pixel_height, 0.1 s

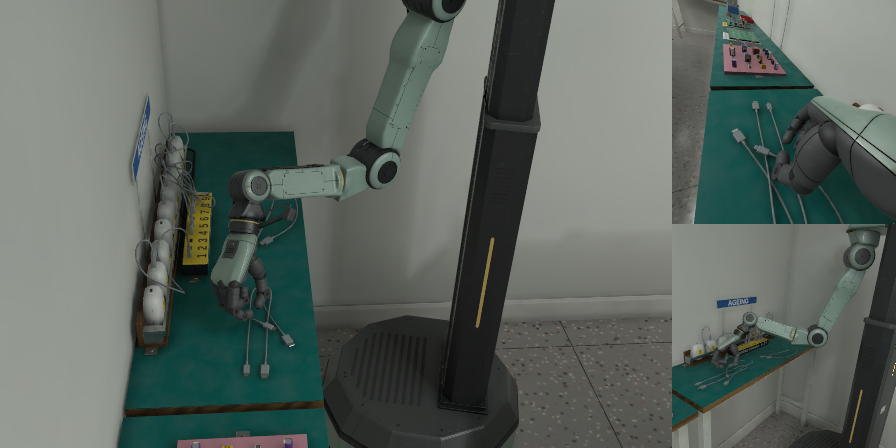R -131 1087 1273, 31 93 -19, -54 0 -84, 5, tips 22 39 129, 24 74 130, 8 52 90, -13 49 80. Base. Camera 1114, 2 56 83, 100 -4 0

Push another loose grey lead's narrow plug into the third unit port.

R253312028t500499500i500500500m500500500r500500499 B500500500
